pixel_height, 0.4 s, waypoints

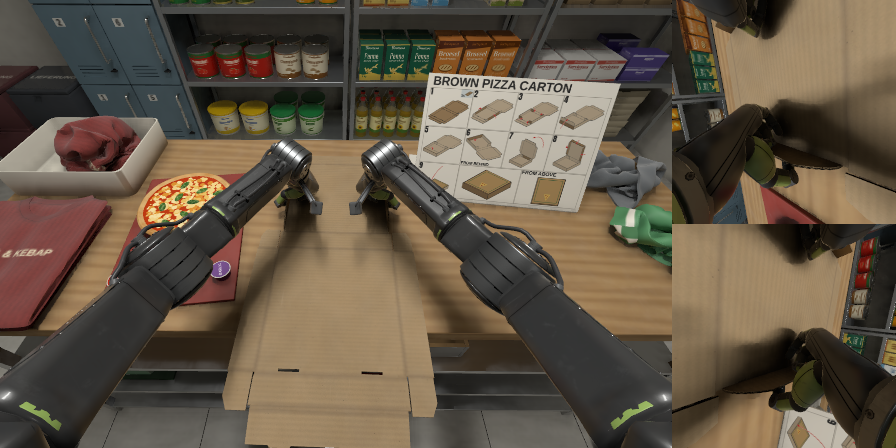R 125 567 569, 57 81 12, -63 34 70, 23, tips 18 19 106, 17 70 108, 6 44 74, -10 40 66, -21 39 60. L -118 567 572, -56 82 14, -67 -34 -66, 23, tips 17 -19 106, 17 -70 108, 6 -44 74, -10 -40 66, -22 -39 60. Base. Head 0 49. Camera 578, 0 75 66, 100 0 0

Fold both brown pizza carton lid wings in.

R371206001509489515506t500500497i498515502m500499500r500500500l500500500 L301204003509511484505t501500498i498487502m500500500r500500500l501500500 B500500500 E501499
